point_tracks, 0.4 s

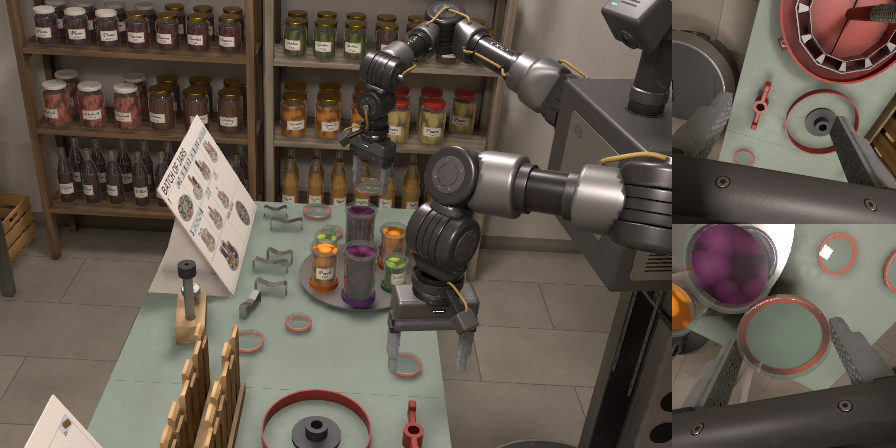R 83 -98 1826, -4 87 50, -69 -39 62, 77. L 129 195 1063, -4 87 50, -100 1 -9, 87. Base. Camera 993, 4 -87 -50
0: (372.6, 137.0, 1.766)
1: (383.8, 189.7, 1.796)
2: (355.2, 175.7, 1.856)
10: (434.8, 291.3, 1.003)
11: (388.8, 362.1, 1.058)
12: (463.2, 359.8, 1.068)
base: (0.000, 0.000, 0.000)

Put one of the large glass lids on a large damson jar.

0: (365.3, 136.7, 1.695)
1: (375.7, 190.8, 1.728)
2: (349.3, 177.7, 1.782)
10: (434.7, 291.8, 1.003)
11: (388.7, 362.5, 1.058)
12: (463.1, 360.2, 1.068)
